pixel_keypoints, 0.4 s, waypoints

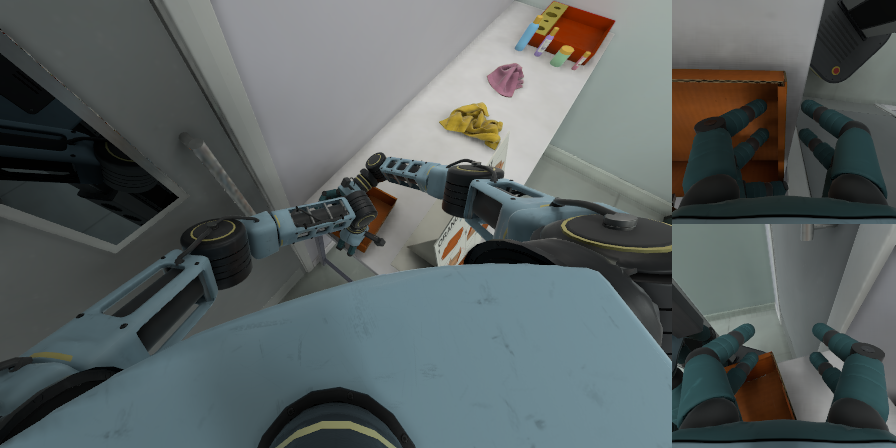R -27 -25 714, -73 67 12, -59 -71 37, 59, tips 19 -38 131, 19 37 131, -19 38 131, -19 -39 131. L 52 59 728, -1 43 90, -54 76 -37, 35, tips 18 25 131, 19 -26 131, -19 -25 131, -19 25 131. Base. Head -17 66. Camera 718, 0 -41 -91

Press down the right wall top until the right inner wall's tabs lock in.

R519451512499502517485476512t500500500i500500500m500500500r500507500 L520496479513530484521509483t500500500i500499500m500500500r500499500 B500500500 E501499
